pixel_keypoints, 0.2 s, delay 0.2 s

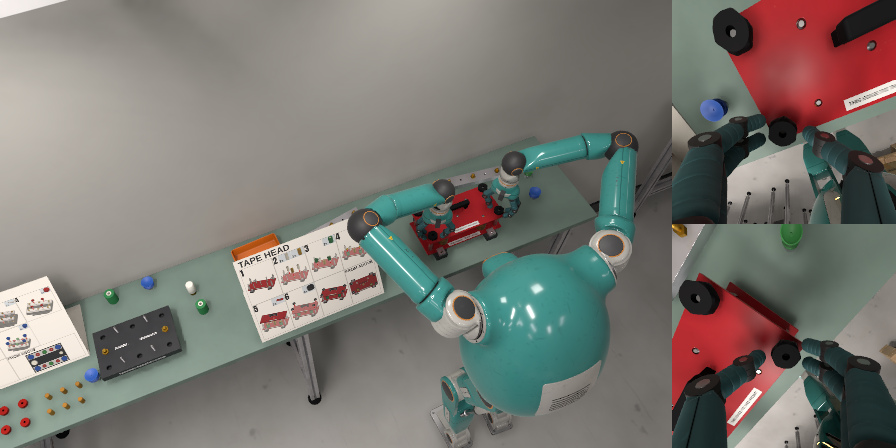R 535 -52 2001, 3 55 84, 87 39 -29, 40, tips 0 -29 145, 12 27 146, -12 28 147. L 314 33 1958, 2 54 84, 100 6 -6, 40, tips 0 29 145, 12 -28 147, -12 -28 147. Base. Camera 2639, -4 -55 -83

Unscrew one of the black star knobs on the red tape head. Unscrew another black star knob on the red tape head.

R668443500658462505664488495t500500500i500500500m500500500 L600483499601524493591504506t500501500i500500500m500500500 B500500500
